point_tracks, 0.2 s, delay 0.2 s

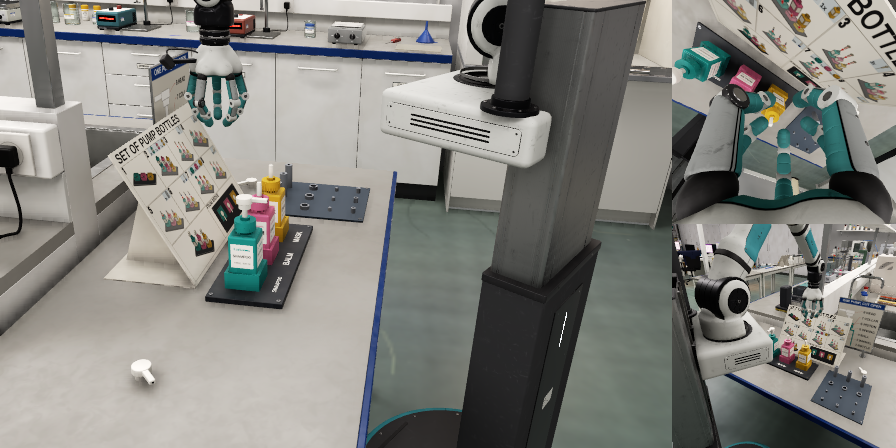R -248 -225 1299, -4 91 41, 44 -35 83, 44, tips 0 -30 147, 29 -9 146, 18 25 146, -18 24 146, -28 -9 146. Base. Camera 633, 4 -91 -42
0: (214.6, 57.3, 1.250)
1: (207.6, 119.0, 1.273)
2: (225.7, 112.5, 1.326)
3: (0.000, -0.030, 0.147)
4: (0.029, -0.009, 0.146)
5: (0.018, 0.025, 0.146)
6: (-0.018, 0.024, 0.146)
7: (-0.028, -0.009, 0.146)
base: (0.000, 0.000, 0.000)

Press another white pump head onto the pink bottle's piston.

0: (213.7, 59.4, 1.246)
1: (207.1, 121.3, 1.268)
2: (224.7, 114.6, 1.322)
4: (0.028, -0.009, 0.146)
